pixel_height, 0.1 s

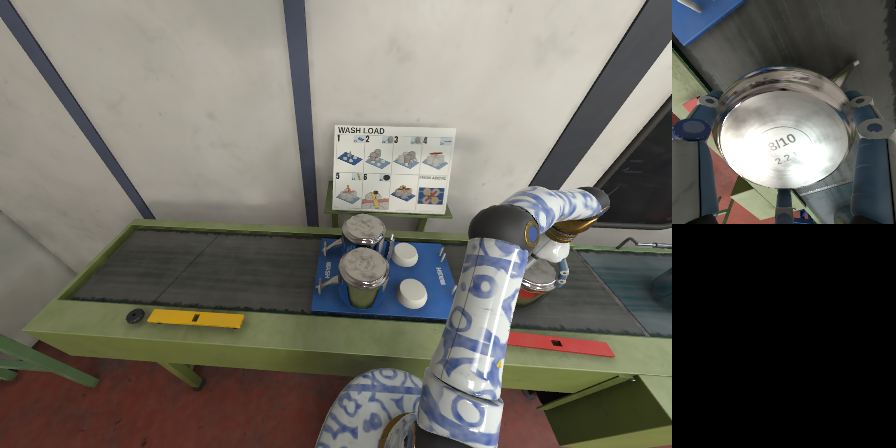R 559 588 433, 0 100 0, 88 0 47, 140, tips 0 -77 148, 67 40 147, -68 40 146. Base. Camera 705, 0 68 74, 100 0 0

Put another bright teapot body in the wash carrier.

R528267132500505499485t500534504i456472503m539476504 B500500500
